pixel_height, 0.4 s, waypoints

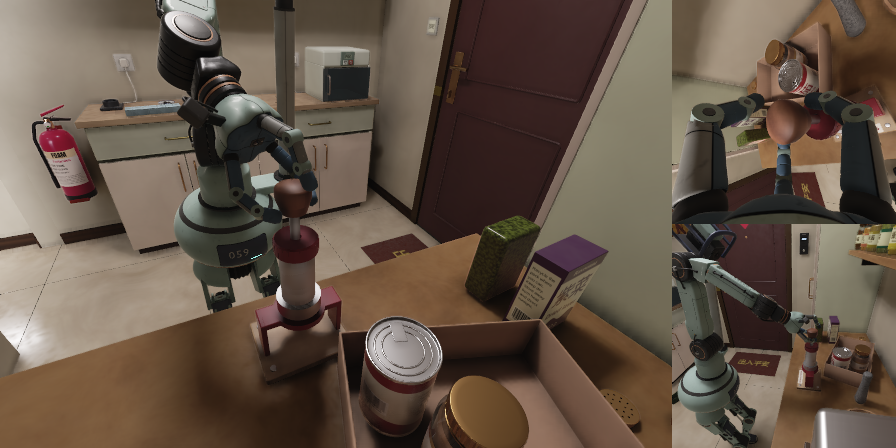R -45 187 349, 62 58 -54, -44 82 38, 53, tips 0 -34 146, 30 17 147, -31 18 146. Camera 474, 1 55 84, 100 -3 0

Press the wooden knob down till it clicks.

R295193291500500499488t500504500i494497499m506497499
